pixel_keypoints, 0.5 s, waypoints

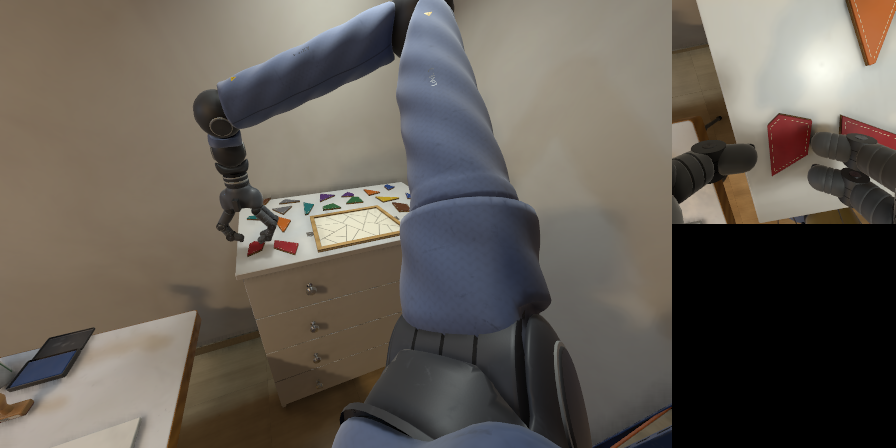R -254 47 679, 2 85 52, 100 -5 5, 43, tips 0 -34 159, 15 31 160, -15 31 160. Base. Head -51 32. Camera 433, 0 -85 -53

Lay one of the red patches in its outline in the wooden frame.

R410476513406529511430526512t500500499i500499500m500499500 B500500500
